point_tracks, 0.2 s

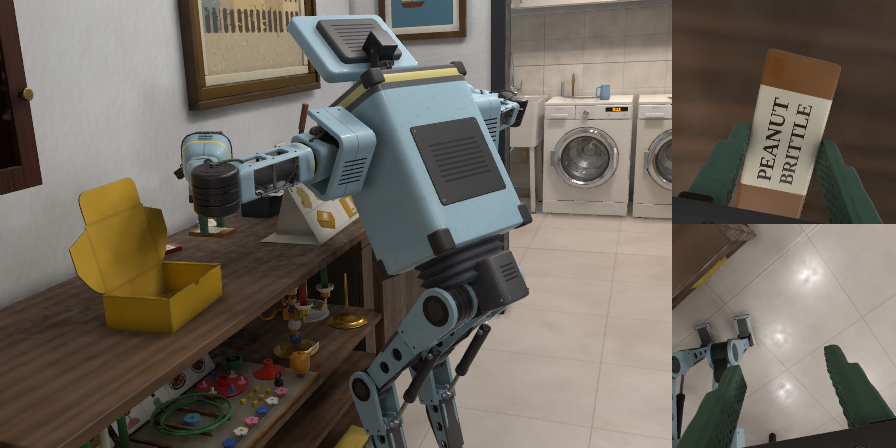R 274 -226 2260, 12 97 21, 75 -23 62, 59. L -311 8 1762, -1 95 30, 53 -25 81, 49. Base. Camera 1344, -5 -97 -25
0: (416.4, 115.8, 2.235)
1: (411.6, 155.1, 2.235)
2: (428.0, 151.1, 2.284)
10: (209.6, 179.9, 1.725)
11: (220.8, 222.7, 1.790)
12: (202.1, 229.7, 1.734)
base: (0.000, 0.000, 0.000)

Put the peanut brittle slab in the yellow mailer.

10: (205.8, 183.6, 1.663)
11: (215.3, 228.2, 1.725)
12: (199.8, 235.3, 1.670)
